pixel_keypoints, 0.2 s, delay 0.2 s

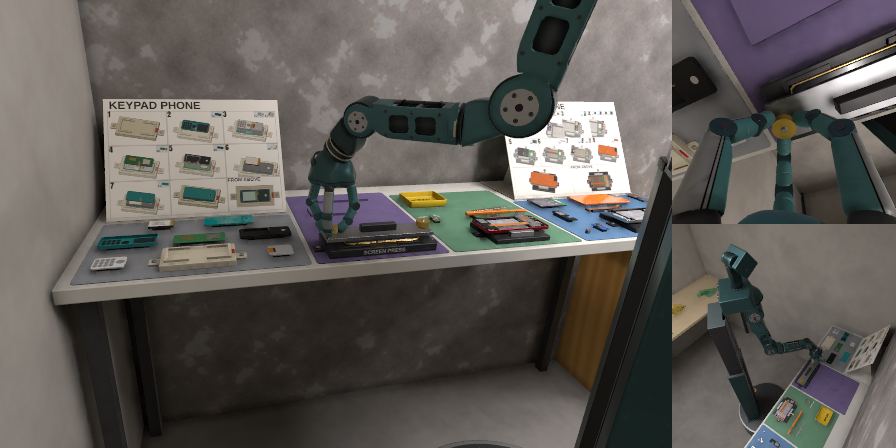R -11 5 936, -4 93 36, 79 25 -57, 25, tips 0 -21 153, 18 10 153, -18 10 152. Base. Camera 1198, 3 -93 -36

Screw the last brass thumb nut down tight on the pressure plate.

R496418499489499494498504504t500520489i477486484m522488486 B500500500
